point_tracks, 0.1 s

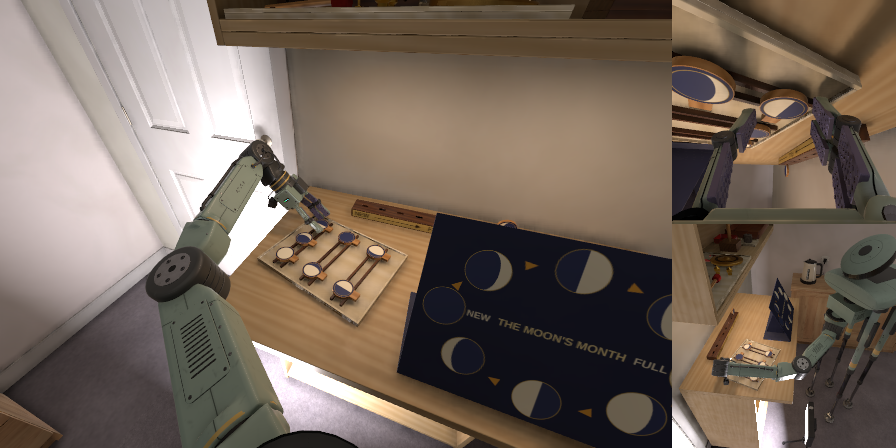R -49 -12 766, 64 65 42, 13 -62 77, 58. Base. Camera 512, 0 -78 -63
0: (289.9, 190.9, 0.716)
1: (316.0, 227.4, 0.735)
2: (320.7, 211.3, 0.796)
base: (0.000, 0.000, 0.000)

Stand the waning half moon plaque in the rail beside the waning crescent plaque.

0: (290.0, 192.2, 0.718)
1: (316.1, 228.5, 0.738)
2: (320.7, 212.4, 0.799)
